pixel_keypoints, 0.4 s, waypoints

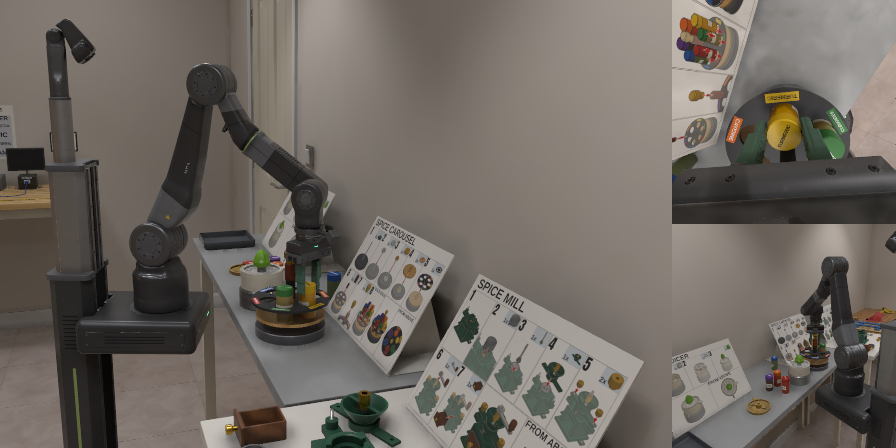R -68 153 1576, -2 97 23, -66 16 -73, 40. Camera 641, 2 -97 -22

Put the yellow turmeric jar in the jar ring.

R472523501482590504461600497
